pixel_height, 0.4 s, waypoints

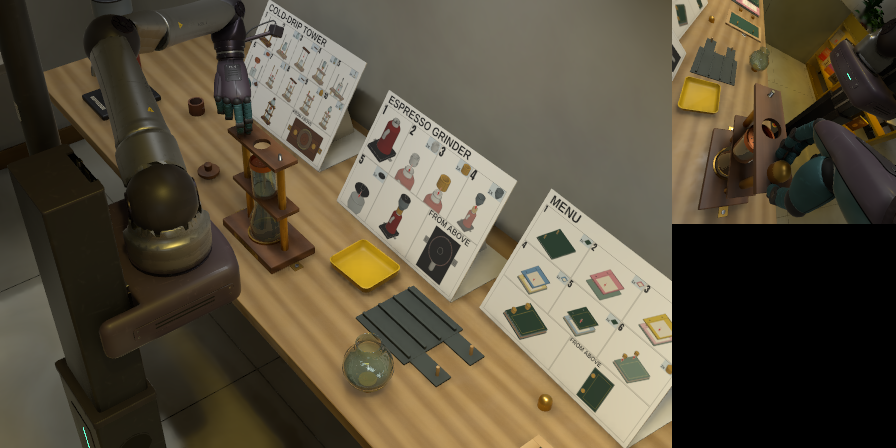R -201 1090 1593, 0 100 1, 13 1 -99, 33, tips 15 21 124, 24 70 125, 6 69 125, -10 41 60, -22 41 54. Base. Camera 1377, 0 65 76, 100 0 0

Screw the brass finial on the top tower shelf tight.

R243122288500395499497t500503500i500500500m500501500r500500503l501499505 B500500500
